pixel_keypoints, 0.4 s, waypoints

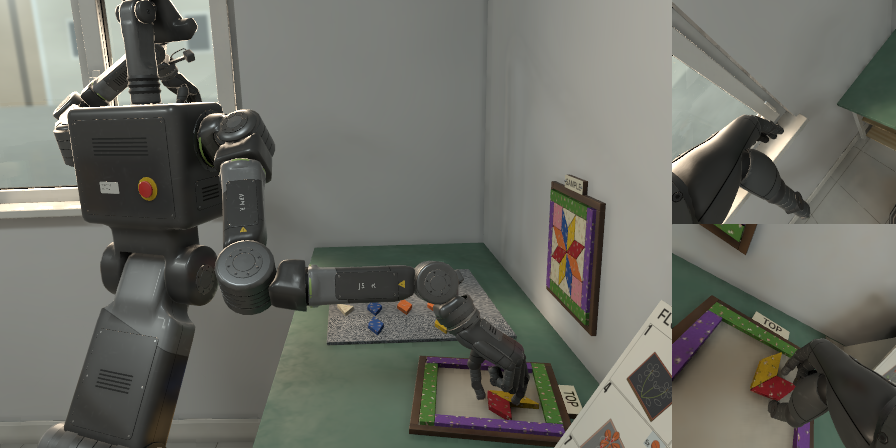R 271 284 900, 5 97 23, 93 4 -36, 25, tips 15 18 124, 15 74 125, 7 44 71, -10 41 63, -22 40 57. L -426 -306 1580, 5 97 23, -39 23 -89, 96, tips 15 12 123, 21 -106 124, 4 -106 125, -13 -107 122, -28 -104 102. Base. Camera 527, -4 -97 -23

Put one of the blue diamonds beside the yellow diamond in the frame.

R608584618594675605623673622t500495500i500507500m499500502r500500502l501499502 L350280500342345500366341500 B500500500
